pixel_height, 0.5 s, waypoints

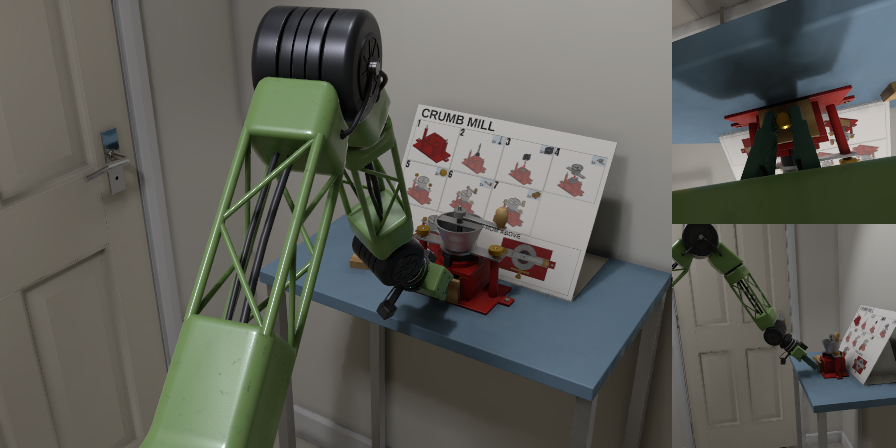R 162 809 1303, 41 71 57, -81 -1 58, 18. Base. Camera 832, -1 45 89, 100 3 0

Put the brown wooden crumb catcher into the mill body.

R441290023500500500492 B500500500
